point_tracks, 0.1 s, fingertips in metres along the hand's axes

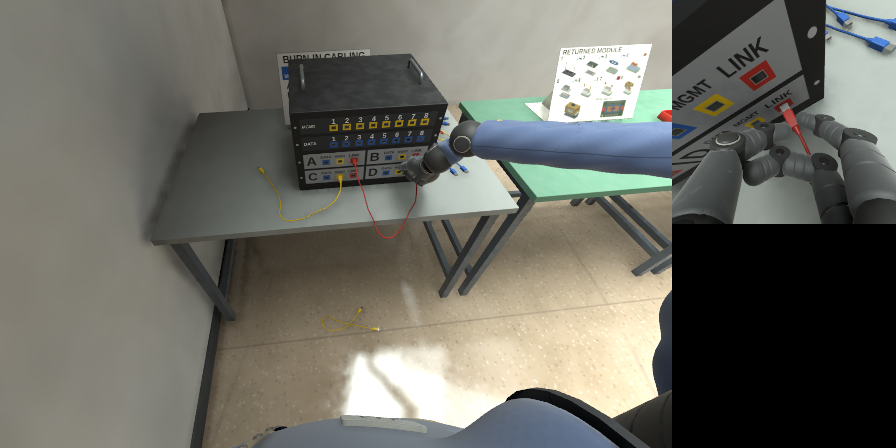R 279 -179 1066, -4 1 100, 87 50 3, 0, tips 0 -1 169, 15 25 177, -15 -24 119. Base. Head -7 49. Camera 1563, 0 -65 -76
0: (421.0, 168.2, 0.946)
1: (407.8, 173.3, 1.065)
2: (412.4, 176.0, 1.066)
3 thumb: (0.000, -0.001, 0.169)
4 index: (0.015, 0.025, 0.177)
5 middle: (-0.015, -0.024, 0.119)
base: (0.000, 0.000, 0.000)
head: (-0.126, 0.862)

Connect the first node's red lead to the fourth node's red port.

0: (419.9, 168.0, 0.947)
1: (407.4, 172.9, 1.067)
2: (412.1, 175.5, 1.067)
3 thumb: (0.000, 0.016, 0.157)
4 index: (0.015, 0.000, 0.168)
5 middle: (-0.015, -0.025, 0.119)
